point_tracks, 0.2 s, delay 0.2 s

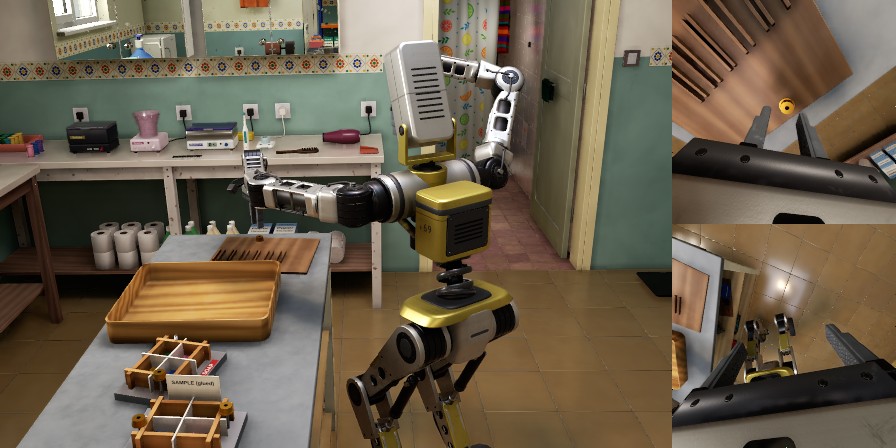R 234 -296 2100, 3 94 35, 85 -21 48, 110. L -254 -6 2190, 3 94 35, -49 -29 82, 37. Base. Camera 831, -3 -94 -35
0: (411.0, 88.3, 2.058)
1: (393.5, 130.3, 2.069)
2: (427.1, 124.5, 2.131)
10: (253.7, 185.6, 2.148)
11: (252.9, 218.6, 2.213)
12: (259.9, 223.7, 2.166)
base: (0.000, 0.000, 0.000)

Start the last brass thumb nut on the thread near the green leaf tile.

0: (411.0, 88.3, 2.057)
1: (393.5, 130.3, 2.068)
2: (427.1, 124.5, 2.131)
10: (254.8, 189.9, 2.161)
11: (253.7, 222.7, 2.226)
12: (261.0, 227.7, 2.180)
